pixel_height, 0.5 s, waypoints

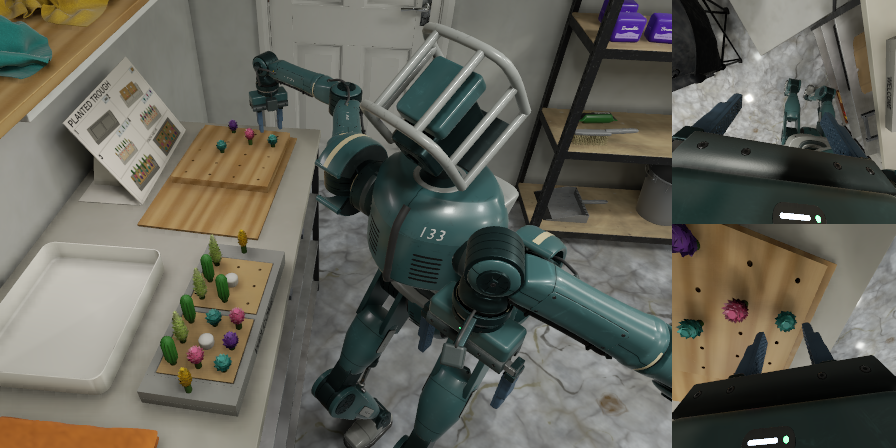R -193 851 1439, 0 100 0, 93 0 37, 50. L 182 608 397, 0 100 0, -70 0 71, 110. Base. Camera 960, 1 66 75, 100 -2 0

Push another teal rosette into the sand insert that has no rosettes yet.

R271138062500500500500 L460368352 B500500500
